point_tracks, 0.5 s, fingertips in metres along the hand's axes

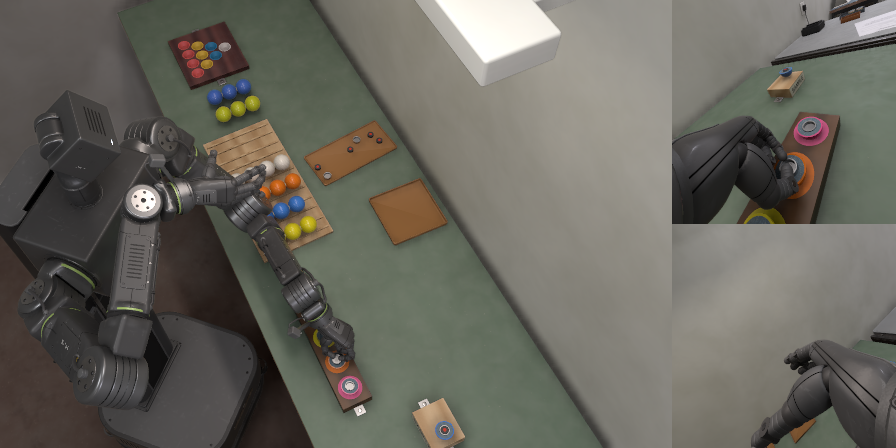R -183 -115 1422, 36 -62 70, 93 33 -19, 81, tips 13 -10 103, 18 89 104, 3 90 105, -11 90 102, -24 88 86. L 3 315 1786, -6 76 65, -97 -21 16, 0, tips 15 -29 90, 15 -48 91, 5 -36 62, -8 -34 55, -18 -33 50. Base. Camera 1729, -3 -52 -85
0: (205.6, 200.3, 1.339)
1: (212.0, 153.0, 1.432)
2: (260.9, 169.8, 1.413)
3 thumb: (0.013, -0.010, 0.103)
4 index: (0.018, 0.089, 0.104)
5 middle: (0.003, 0.090, 0.105)
6 ring: (-0.011, 0.090, 0.102)
7 little: (-0.024, 0.088, 0.086)
10: (339.6, 323.3, 1.709)
11: (332.2, 356.9, 1.788)
12: (340.5, 359.0, 1.785)
13 thumb: (0.015, -0.029, 0.090)
14 index: (0.015, -0.048, 0.091)
15 middle: (0.005, -0.036, 0.062)
16 ring: (-0.008, -0.034, 0.055)
17 little: (-0.018, -0.033, 0.050)
base: (0.000, 0.000, 0.000)

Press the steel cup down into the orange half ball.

0: (205.5, 200.2, 1.339)
1: (212.0, 153.0, 1.432)
2: (260.9, 169.7, 1.413)
10: (339.7, 326.3, 1.720)
11: (332.4, 359.6, 1.800)
12: (340.6, 361.6, 1.797)
13 thumb: (0.015, -0.031, 0.090)
14 index: (0.015, -0.049, 0.091)
15 middle: (0.005, -0.037, 0.062)
16 ring: (-0.009, -0.033, 0.055)
